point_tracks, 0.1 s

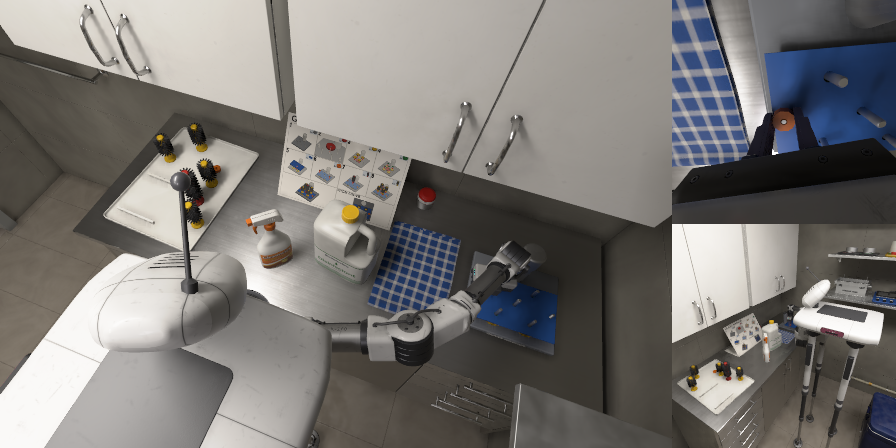R 435 200 1143, -3 53 85, 98 19 -8, 27. Base. Camera 1124, 3 -53 -85
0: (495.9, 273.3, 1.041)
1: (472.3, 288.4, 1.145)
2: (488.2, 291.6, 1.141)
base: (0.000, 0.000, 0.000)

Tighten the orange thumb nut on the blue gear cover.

0: (495.8, 273.2, 1.041)
1: (470.4, 288.0, 1.145)
2: (490.0, 291.9, 1.141)
